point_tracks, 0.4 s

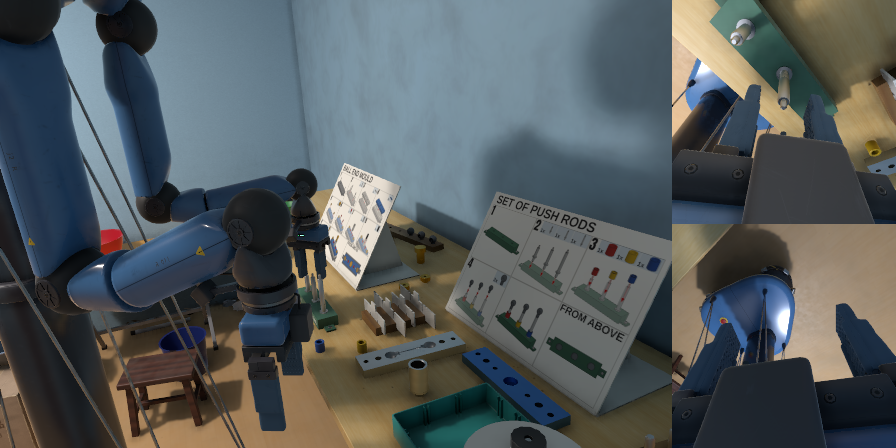R -66 209 603, 10 95 30, -13 32 -94, 94. L -59 121 1181, 10 95 31, 86 7 -50, 44. Base. Camera 573, -10 -95 -31
0: (269.1, 304.0, 0.566)
1: (292.2, 363.1, 0.656)
2: (270.5, 421.9, 0.549)
10: (305.4, 225.9, 1.144)
11: (322.1, 273.8, 1.165)
12: (300.4, 270.5, 1.197)
base: (0.000, 0.000, 0.000)

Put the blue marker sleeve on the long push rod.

0: (269.2, 304.0, 0.566)
1: (292.4, 363.1, 0.656)
2: (270.6, 421.9, 0.549)
10: (303.5, 210.6, 1.100)
11: (320.7, 260.7, 1.120)
12: (298.2, 257.6, 1.152)
